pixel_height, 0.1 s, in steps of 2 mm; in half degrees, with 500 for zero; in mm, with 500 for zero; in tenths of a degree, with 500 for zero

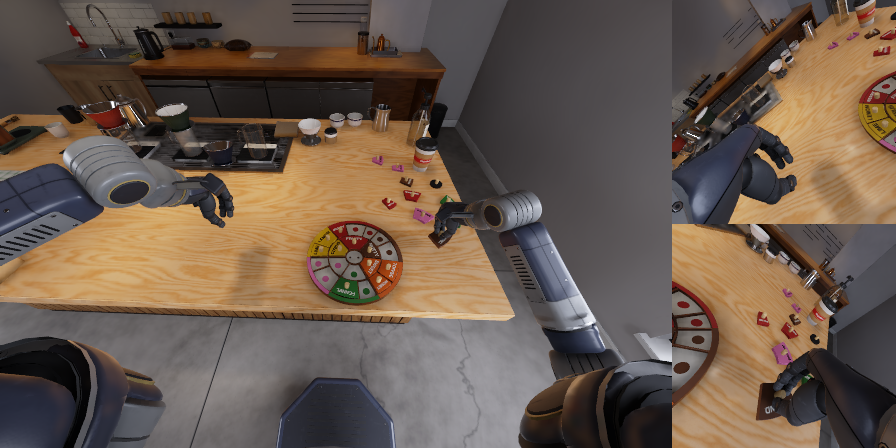R 305 507 402, 0 100 0, -3 0 100, 7, tips 15 34 125, 24 56 126, 6 57 125, -10 40 64, -21 39 58. L -258 379 344, 0 100 0, -5 0 -100, 15, tips 15 -32 125, 24 -62 126, 6 -61 125, -9 -40 66, -21 -39 59. Base. Camera 1531, 0 76 65, 100 0 0

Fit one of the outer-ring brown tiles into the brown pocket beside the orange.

R432233513500473500498t500501500i500499500m500500500r500500500l500500501 L222216576t500500500i500500500m500500500r500500500l500500500 B500500500
